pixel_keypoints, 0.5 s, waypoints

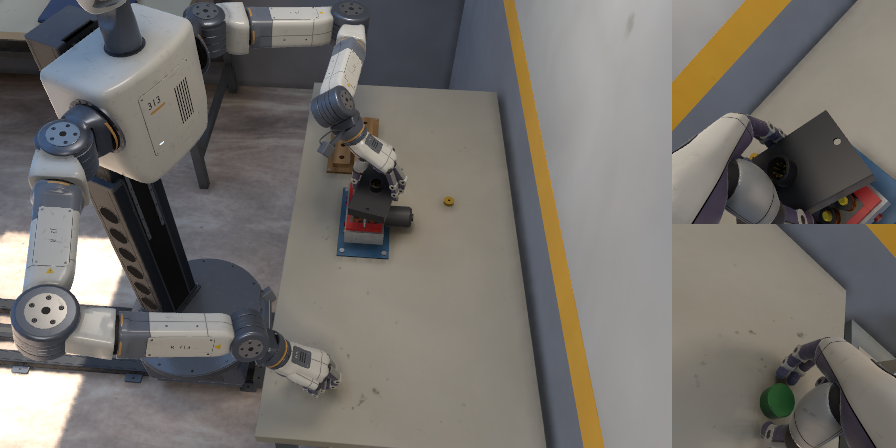R -49 312 1197, 0 63 77, 100 6 -5, 50, tips 15 15 124, 24 79 125, 6 79 125, -10 40 66, -21 39 60. L 90 -81 1350, 1 64 76, -95 -24 21, 79, tips 15 -1 125, 24 -96 127, 6 -95 125, -10 -43 56, -22 -42 51. Base. Camera 1144, 0 -63 -77

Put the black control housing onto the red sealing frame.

R473688500460728499491731500t500500500i500500500m500500500r500500499l500500500 L532387526512442519548445531t501475500i499506502m500517498r500500500l500500500 B500500500
